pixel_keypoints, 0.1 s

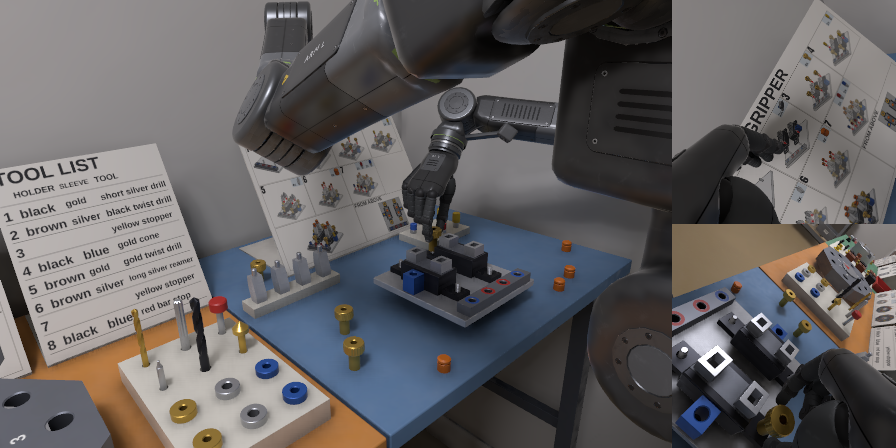R 176 12 877, 4 94 35, -65 29 -71, 18, tips 13 24 124, 18 69 125, 6 45 70, -10 42 62, -22 40 56. L -54 -164 925, 4 93 35, 4 35 -93, 96, tips 15 12 123, 21 -106 124, 4 -106 125, -13 -107 122, -28 -104 102. Base. Camera 425, -4 -93 -36

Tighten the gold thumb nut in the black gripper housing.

R598411500600504497592512504t485506500i513493500r500500500l500500500 L466271500t500500500i500500500m500500500r500500500l500500500 B500500500
